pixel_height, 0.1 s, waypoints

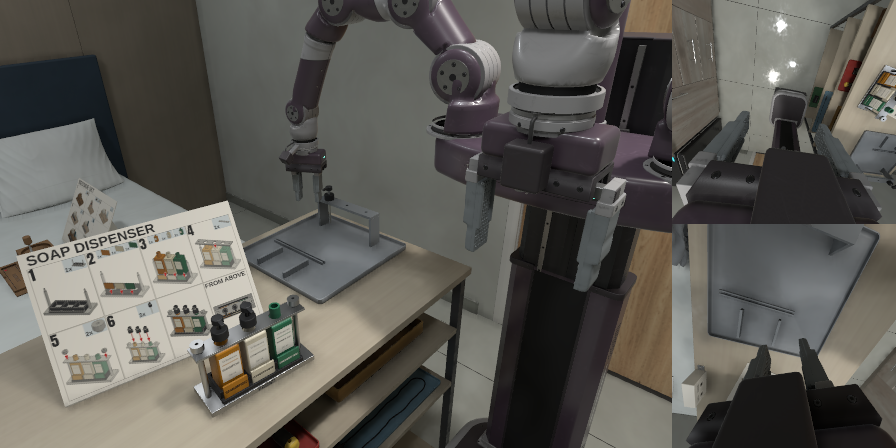R -92 483 1116, 0 100 -1, 96 -1 -28, 42. L 170 228 374, 0 100 0, -72 0 70, 94. Base. Camera 692, -2 45 89, 100 4 0

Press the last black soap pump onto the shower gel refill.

R317181207502524500500 L527252464500500500500 B501500500
